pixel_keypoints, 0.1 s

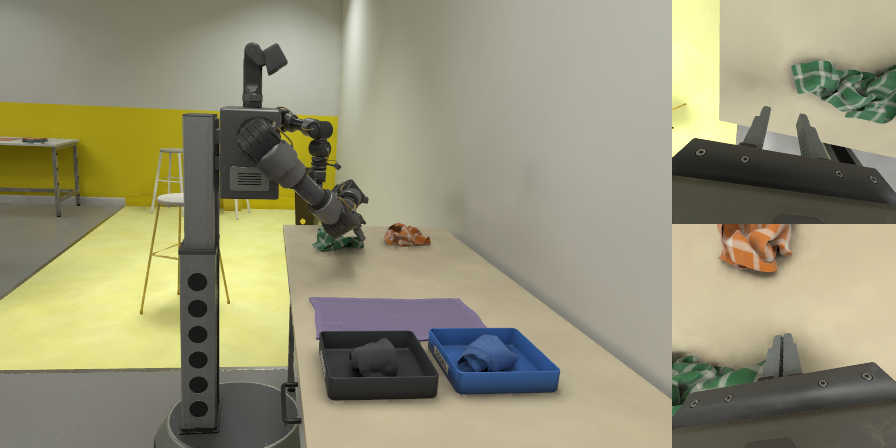R 99 52 2127, 44 73 53, 55 24 -80, 2. L -77 -115 2342, -4 97 22, 15 23 -96, 38. Base. Camera 1385, 5 -97 -22

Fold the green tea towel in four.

R511485500524518497525518501 L482417500 B500500500
